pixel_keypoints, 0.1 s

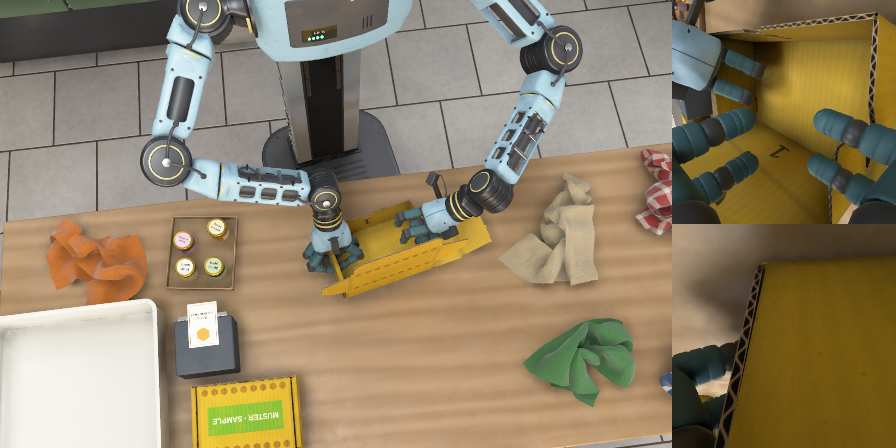R 0 97 1448, 12 74 66, 96 -25 11, 4, tips 19 -13 108, 19 6 103, -19 8 105, -19 -12 108. L 142 23 1398, -70 39 60, 66 2 75, 36, tips 18 26 111, 19 -26 111, -19 -26 111, -19 25 109. Base. Camera 1411, -2 -33 -94

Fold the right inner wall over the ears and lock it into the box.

R489504501495567500502562500t500509492i500496497m500491492r500514487 L611482502574516503557516500t500501500i500500500m500500500r500506503 B500500500
